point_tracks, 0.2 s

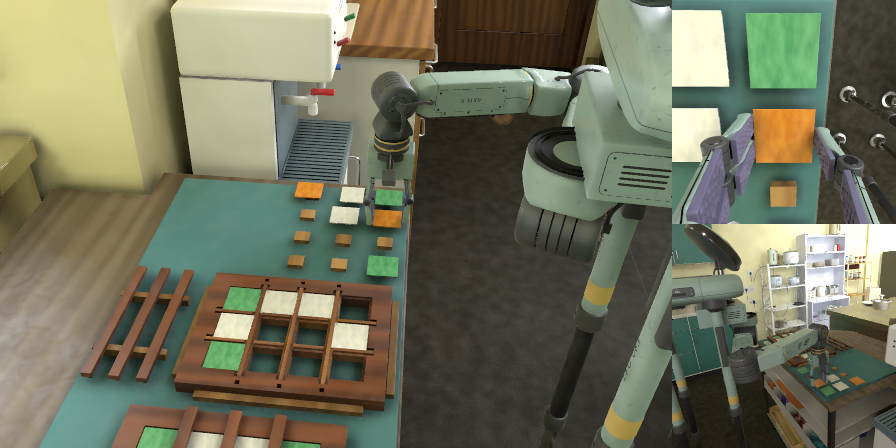R 100 -22 1299, 0 80 60, 99 7 -9, 54. Base. Camera 1557, 0 -80 -60
0: (389.7, 158.4, 1.227)
1: (367.8, 210.2, 1.302)
2: (405.9, 212.8, 1.295)
base: (0.000, 0.000, 0.000)

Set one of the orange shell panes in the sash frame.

0: (389.8, 157.0, 1.225)
1: (368.6, 209.0, 1.300)
2: (405.2, 211.5, 1.293)
